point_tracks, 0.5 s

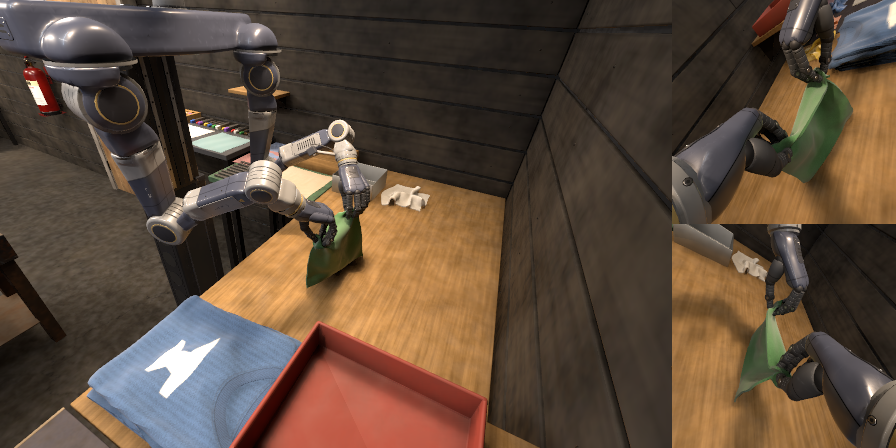R -49 36 792, 3 80 60, 85 -34 40, 4, tips 14 42 122, 21 59 125, 4 63 126, -13 54 122, -28 56 109. L 36 -34 915, -2 88 48, -33 -46 82, 2, tips 16 -43 121, 21 -61 125, 4 -60 125, -13 -55 122, -28 -57 110. Base. Camera 1469, 5 -83 -55
0: (312.6, 197.8, 0.720)
1: (312.1, 238.7, 0.787)
2: (320.2, 235.4, 0.797)
3: (0.014, 0.042, 0.122)
4: (0.021, 0.059, 0.125)
5: (0.004, 0.063, 0.126)
6: (-0.013, 0.054, 0.122)
7: (-0.028, 0.056, 0.109)
10: (348.9, 173.3, 0.857)
11: (345.8, 210.0, 0.924)
12: (348.5, 213.2, 0.905)
13: (0.016, -0.043, 0.121)
14: (0.021, -0.061, 0.125)
15: (0.004, -0.060, 0.125)
16: (-0.013, -0.055, 0.122)
17: (-0.028, -0.057, 0.110)
base: (0.000, 0.000, 0.000)

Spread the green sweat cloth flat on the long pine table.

0: (335.3, 181.4, 0.670)
1: (335.6, 225.6, 0.740)
2: (342.6, 222.7, 0.747)
3: (0.017, 0.053, 0.118)
4: (0.020, 0.049, 0.121)
5: (0.004, 0.055, 0.123)
7: (-0.028, 0.057, 0.109)
10: (367.5, 154.4, 0.816)
11: (364.3, 195.3, 0.877)
12: (367.9, 197.5, 0.861)
13: (0.017, -0.052, 0.118)
14: (0.020, -0.050, 0.122)
15: (0.005, -0.056, 0.123)
16: (-0.012, -0.055, 0.122)
